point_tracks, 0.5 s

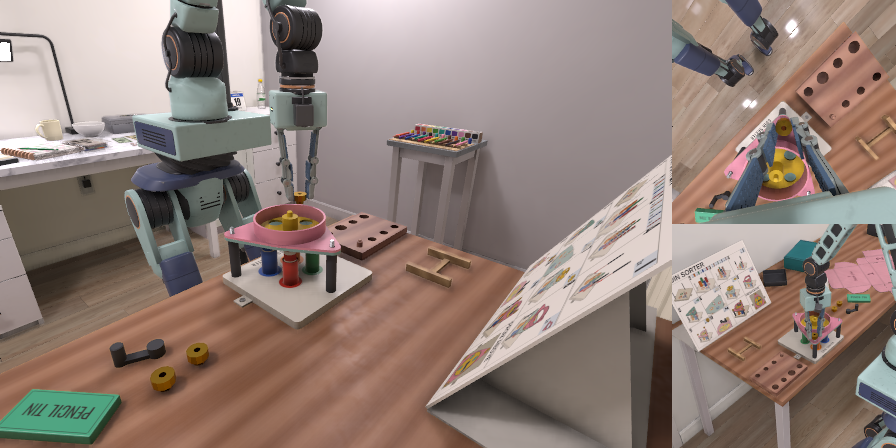R -72 -71 729, -2 91 41, 95 -12 30, 27. Base. Camera 1153, 2 -91 -40
0: (297.3, 125.6, 0.680)
1: (287.1, 188.3, 0.722)
2: (310.0, 186.2, 0.736)
base: (0.000, 0.000, 0.000)

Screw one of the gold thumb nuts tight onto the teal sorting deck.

0: (296.7, 127.2, 0.682)
1: (287.9, 188.7, 0.729)
2: (308.7, 188.5, 0.732)
